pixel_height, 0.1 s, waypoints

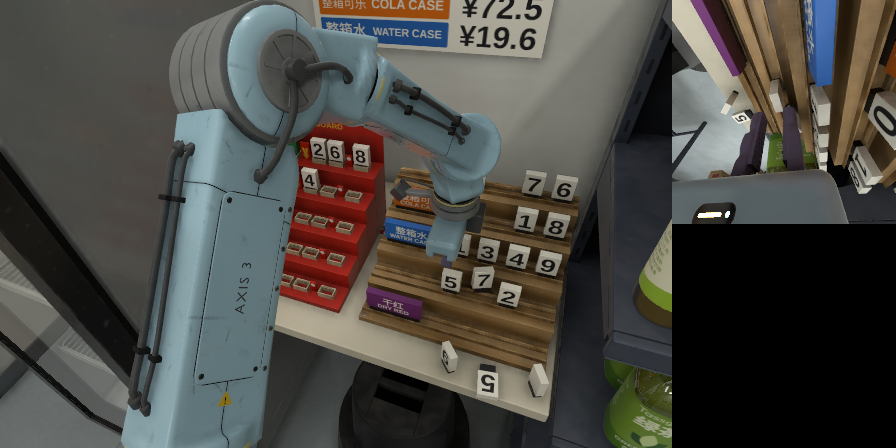R 128 535 487, 1 100 0, 41 0 91, 20. Base. Camera 678, -7 69 72, 99 11 0

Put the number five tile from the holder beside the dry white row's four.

R453253134500499501500 B500499500
